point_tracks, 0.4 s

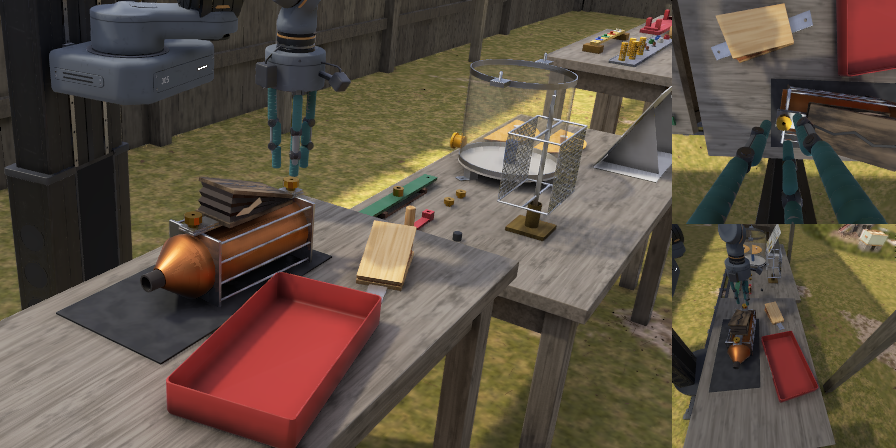R -78 -108 1377, -6 91 41, 20 41 -89, 40. Base. Camera 638, 6 -91 -40
0: (293.1, 94.3, 1.328)
1: (287.9, 155.6, 1.403)
2: (293.2, 167.4, 1.350)
base: (0.000, 0.000, 0.000)

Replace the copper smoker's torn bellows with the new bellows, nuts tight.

0: (293.0, 111.5, 1.340)
1: (287.4, 171.4, 1.416)
2: (292.7, 183.6, 1.362)
